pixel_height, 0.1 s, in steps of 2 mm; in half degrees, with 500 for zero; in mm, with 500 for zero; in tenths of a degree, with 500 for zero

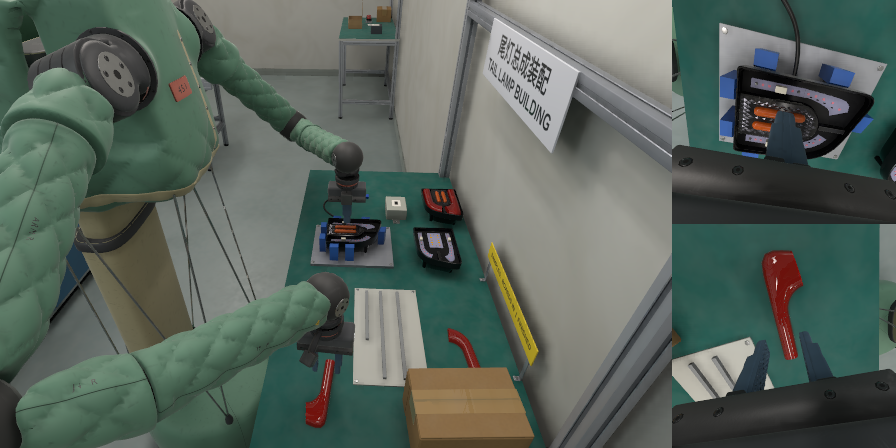R -20 745 520, 0 100 0, -99 0 12, 37. L 34 717 1026, 1 100 0, 100 -1 -7, 0. Base. Camera 1616, 0 58 81, 100 0 0

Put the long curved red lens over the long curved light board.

R325371425500500500500 L348205461501518487530 B500500500
